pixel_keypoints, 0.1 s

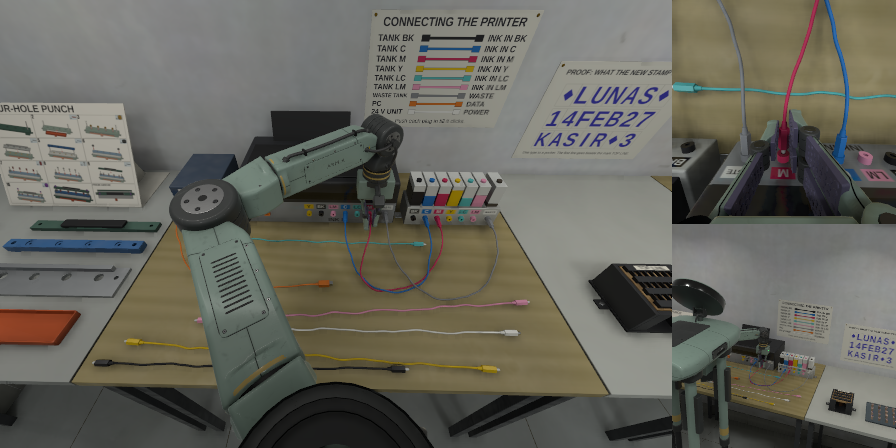R 93 -10 734, 0 71 71, -100 0 0, 11. Base. Head 0 45. Camera 569, 0 -71 -71

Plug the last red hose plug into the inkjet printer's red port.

R538437507537490507530490507 B500500500
